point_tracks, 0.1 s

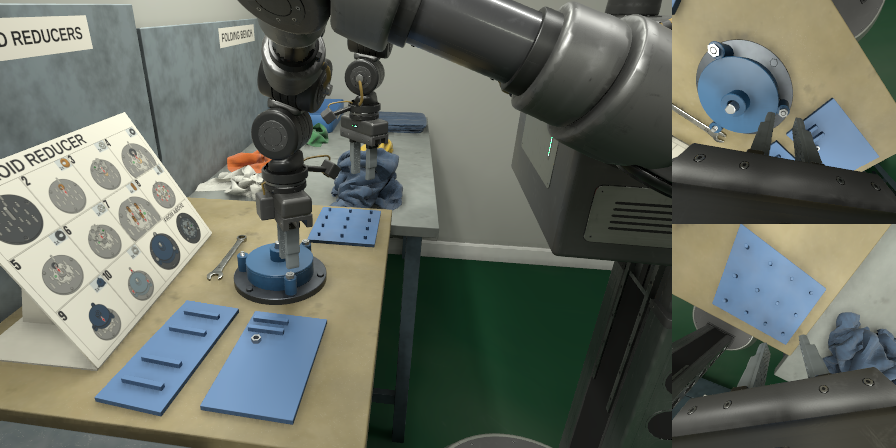R 61 -120 1040, 0 90 43, -59 -35 73, 42. L -77 52 754, 0 90 43, 39 40 -83, 26. Base. Camera 1306, 0 -90 -43
0: (363.1, 117.1, 0.988)
1: (370.6, 173.8, 1.018)
2: (353.5, 166.7, 1.063)
10: (284.7, 186.3, 0.702)
11: (292.4, 261.2, 0.735)
12: (284.0, 248.5, 0.773)
base: (0.000, 0.000, 0.000)

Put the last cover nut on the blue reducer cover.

0: (363.0, 117.2, 0.988)
1: (370.6, 173.8, 1.017)
2: (353.3, 166.7, 1.062)
10: (274.9, 187.0, 0.669)
11: (285.5, 264.9, 0.703)
12: (273.1, 252.4, 0.738)
